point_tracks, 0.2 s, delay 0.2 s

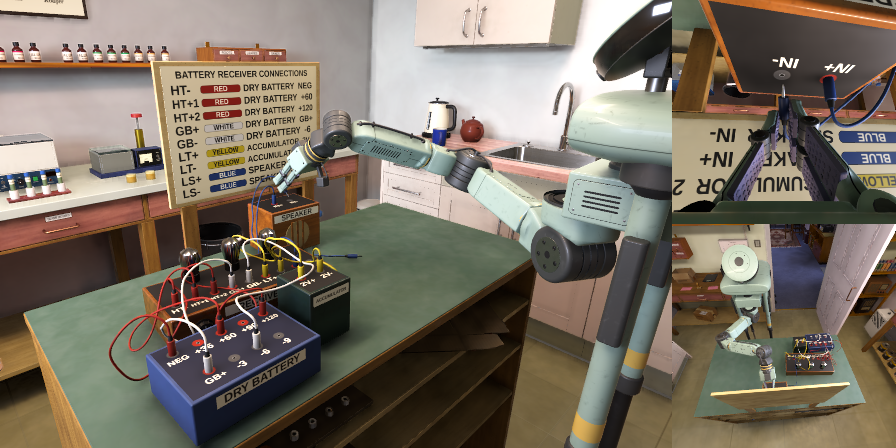R -141 -113 1193, -59 43 68, -64 26 -72, 10. Base. Camera 482, 1 -94 -35
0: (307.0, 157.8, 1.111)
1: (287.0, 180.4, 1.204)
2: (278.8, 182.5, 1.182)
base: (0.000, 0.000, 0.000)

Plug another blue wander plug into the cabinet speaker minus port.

0: (314.7, 171.0, 1.106)
1: (289.3, 182.9, 1.200)
2: (281.9, 185.0, 1.180)
